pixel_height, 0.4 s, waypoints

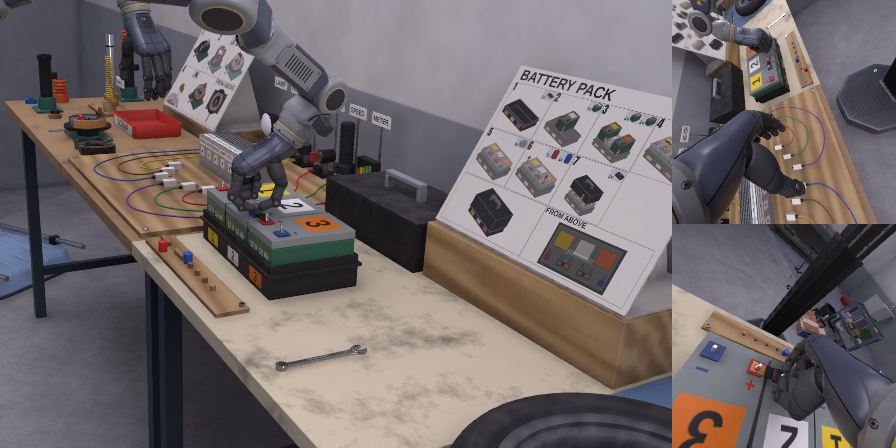R -114 431 1291, 0 100 0, -95 0 -31, 0, tips 18 35 105, 19 56 108, 6 43 72, -10 40 64, -21 39 58. L -394 283 1647, -19 97 18, -69 -26 67, 85, tips 15 3 124, 21 -97 125, 4 -97 125, -12 -98 122, -27 -94 107. Base. Camera 534, 2 32 95, 100 -6 0

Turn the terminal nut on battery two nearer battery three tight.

R256212103500584500501t501505498i501494498m500500496r500500496l501501497 L136083251500500500501t500500499i500500500m500500500r500500500l499497499 B500500500
